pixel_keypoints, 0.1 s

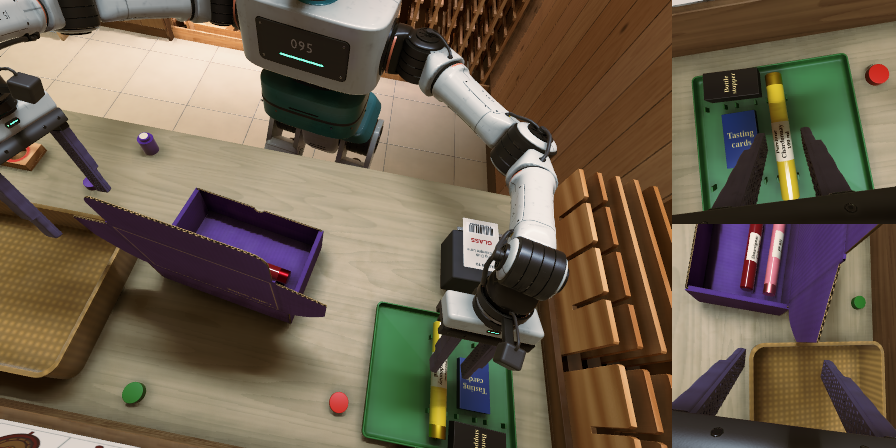R -418 -29 562, 12 69 72, -31 71 -63, 95. L 193 239 587, -14 72 68, -98 -20 1, 43. Base. Camera 1555, 8 -47 -88

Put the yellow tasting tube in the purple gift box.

R184377500267438500213510500 L642663523596712519631723519 B500500500
